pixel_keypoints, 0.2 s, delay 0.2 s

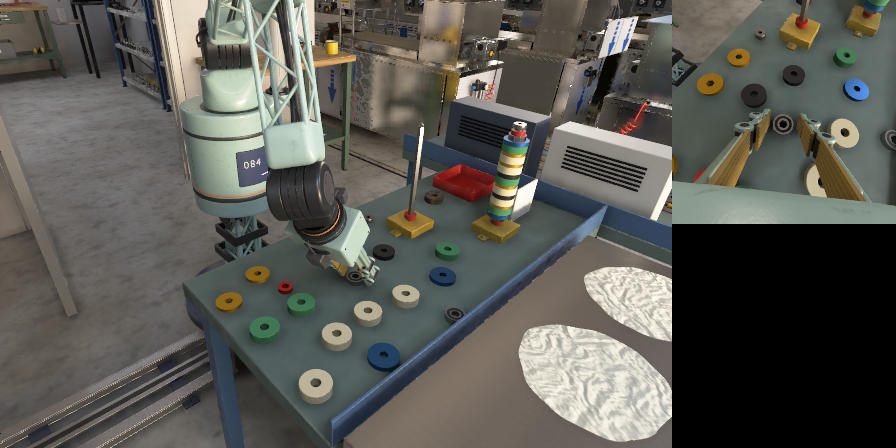R 42 101 949, 28 44 85, 86 28 -42, 55. Camera 609, 2 -85 -52

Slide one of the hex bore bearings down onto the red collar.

R503535500508563494528573505
